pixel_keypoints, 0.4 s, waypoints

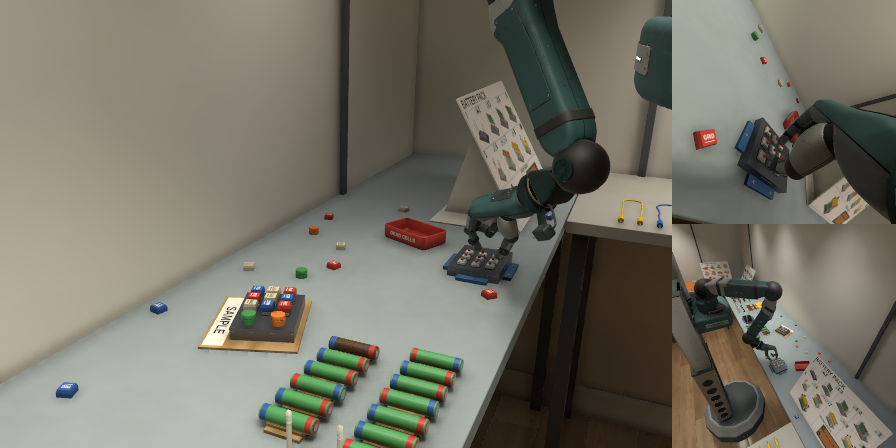R 256 41 1072, 8 73 67, -80 -35 48, 12, tips 15 28 124, 15 66 126, 7 43 74. Base. Camera 426, 1 -95 -31

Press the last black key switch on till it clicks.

R652441527653540505635527513t500501500i499500500 B500500500
